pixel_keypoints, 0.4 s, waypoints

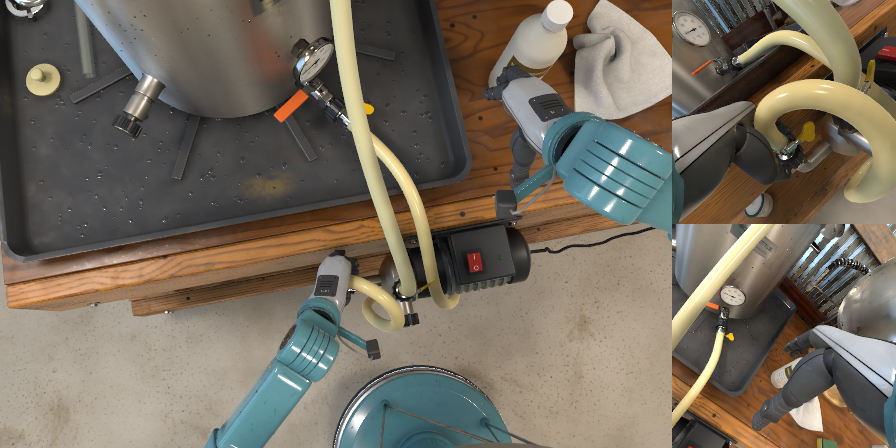R 206 -107 699, 0 18 98, -18 -97 18, 96, tips 15 -12 123, 21 106 124, 4 106 125. L 21 100 1000, 22 15 96, -1 99 -15, 25, tips -1 -25 122, 26 -64 127, 6 -66 127. Camera 1783, 0 -18 -98

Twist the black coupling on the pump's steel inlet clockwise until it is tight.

R701310500 L495578500511607500511563500t500504500i499497500m500497500
